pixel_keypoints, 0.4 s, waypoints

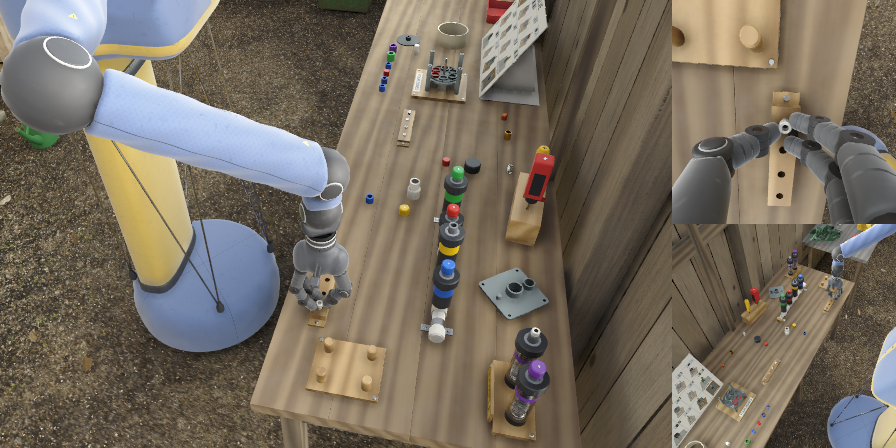R -33 160 1227, -2 71 70, -98 -15 13, 5, tips 0 -15 177, 15 15 179, -15 10 178. Base. Camera 1019, 0 -71 -70

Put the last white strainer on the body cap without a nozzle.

R484552497489609497480606497t500505498i500496498m500499499 B500500500
